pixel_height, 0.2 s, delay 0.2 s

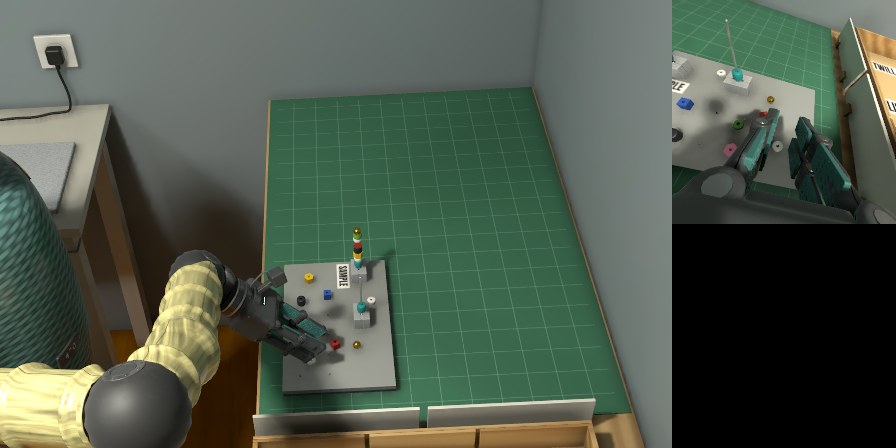R -99 1247 1074, 72 69 0, 0 0 -100, 25. Camera 1315, -3 67 74, 100 4 0

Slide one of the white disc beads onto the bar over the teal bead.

R312347049
